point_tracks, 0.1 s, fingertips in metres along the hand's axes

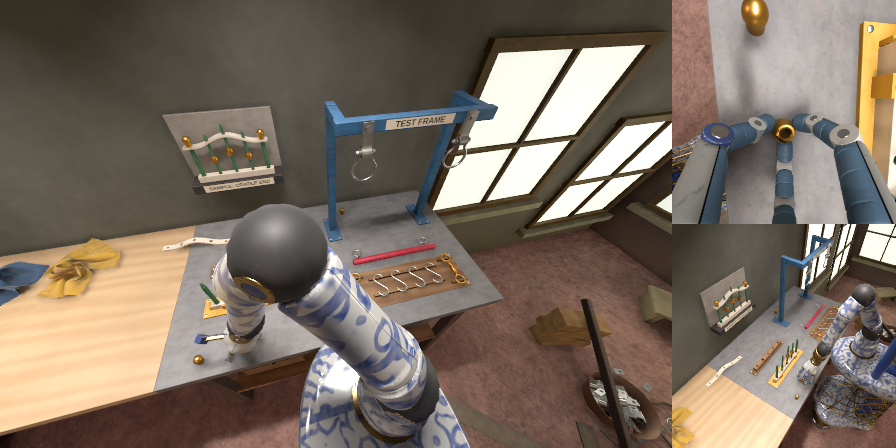R -280 341 654, -37 56 74, 28 -70 66, 22, tips 0 -19 147, 16 9 148, -16 10 147. Base. Camera 728, 0 -69 -72
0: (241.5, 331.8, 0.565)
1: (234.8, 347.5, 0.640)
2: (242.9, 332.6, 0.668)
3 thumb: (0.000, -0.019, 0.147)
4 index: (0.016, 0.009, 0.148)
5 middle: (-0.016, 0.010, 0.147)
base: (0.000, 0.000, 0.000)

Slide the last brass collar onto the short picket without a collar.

0: (241.5, 331.9, 0.565)
1: (236.4, 344.6, 0.646)
2: (241.3, 335.6, 0.663)
3 thumb: (0.000, -0.009, 0.142)
4 index: (0.004, 0.002, 0.141)
5 middle: (-0.006, 0.003, 0.141)
